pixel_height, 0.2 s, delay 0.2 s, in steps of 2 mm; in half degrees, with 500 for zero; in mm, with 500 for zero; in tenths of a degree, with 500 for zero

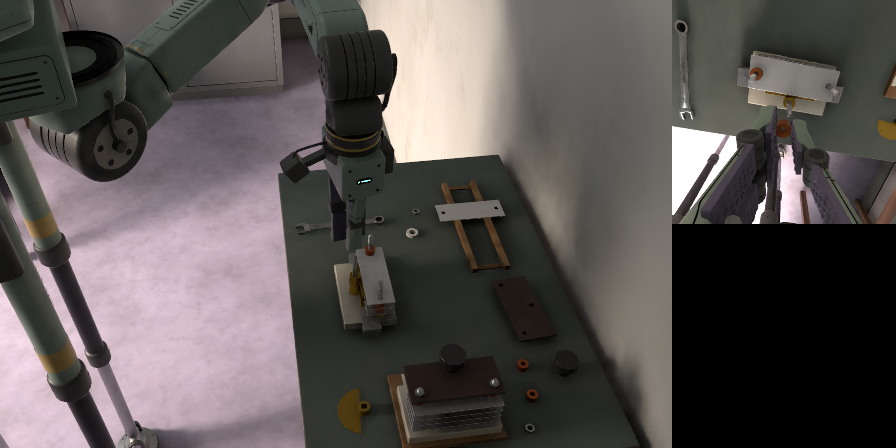R 14 623 645, -1 100 0, 30 0 -95, 11. Base. Camera 1528, -1 69 73, 100 1 0

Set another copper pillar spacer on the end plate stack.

R381264445500500499497 B500500500
